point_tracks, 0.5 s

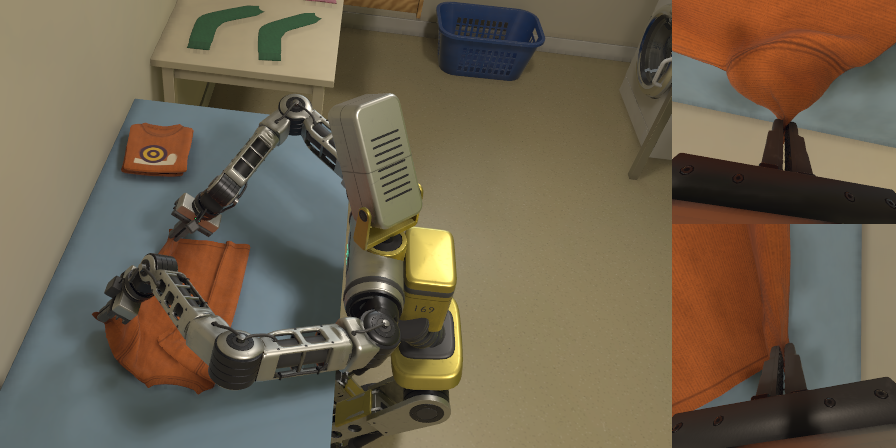R -404 27 1814, -67 51 54, -74 -50 -44, 5. L -499 194 1556, -69 49 53, -6 69 -72, 5. Base. Camera 1368, 10 -71 -70
0: (201.5, 208.9, 1.748)
1: (178.6, 236.2, 1.819)
2: (170.4, 231.4, 1.808)
10: (134.0, 288.3, 1.492)
11: (102.3, 317.6, 1.547)
12: (105.5, 308.6, 1.565)
base: (0.000, 0.000, 0.000)

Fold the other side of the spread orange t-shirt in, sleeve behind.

0: (192.8, 206.8, 1.745)
1: (175.0, 236.4, 1.820)
2: (165.8, 231.9, 1.810)
10: (117.9, 292.3, 1.505)
11: (92.0, 324.0, 1.565)
12: (95.6, 314.3, 1.584)
